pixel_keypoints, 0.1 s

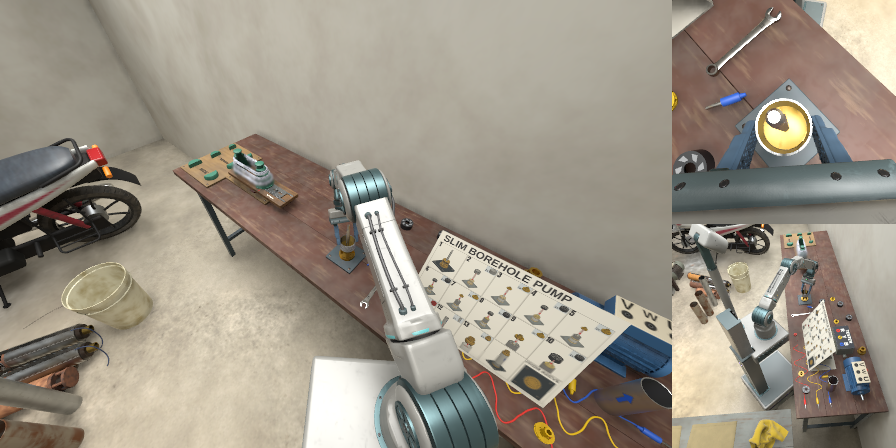R 42 58 906, 12 95 28, -98 16 -14, 57. Base. Camera 794, 0 -69 -73

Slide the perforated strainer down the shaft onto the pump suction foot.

R507480513519523511502528513 B500500500
